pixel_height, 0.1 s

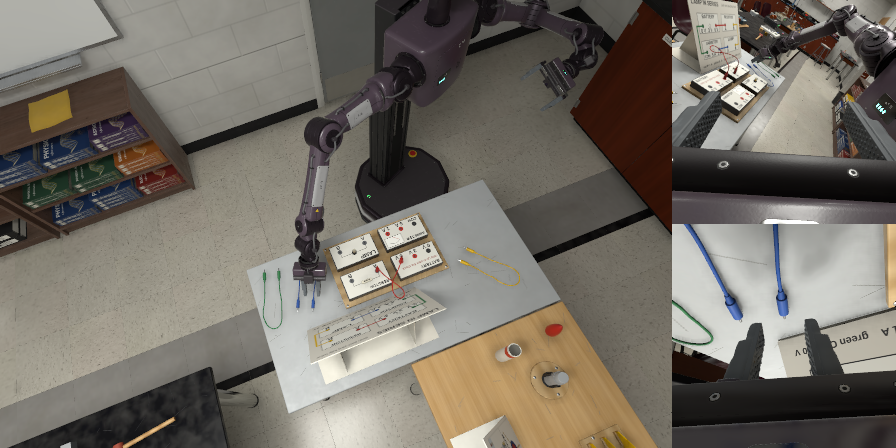R -199 1374 386, -3 85 -53, 100 1 -4, 36. L 570 1046 948, -83 7 -55, -52 -43 74, 110. Base. Camera 1437, -7 90 43, 100 8 0

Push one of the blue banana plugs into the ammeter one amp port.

R311295047500499499500 L534091391500500500500 B500500500
